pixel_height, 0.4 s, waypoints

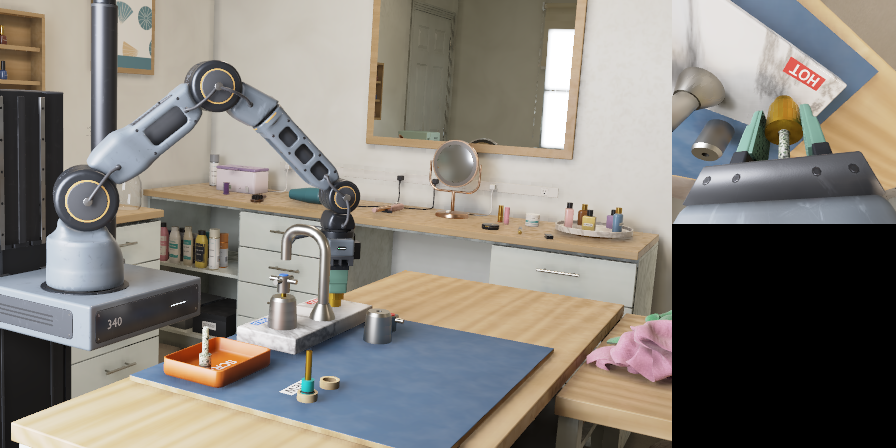R 16 383 1650, 0 100 0, -21 0 98, 38. Base. Camera 470, 1 15 99, 100 -5 0

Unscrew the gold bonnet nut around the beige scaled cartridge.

R334284086500533500515 B500500500
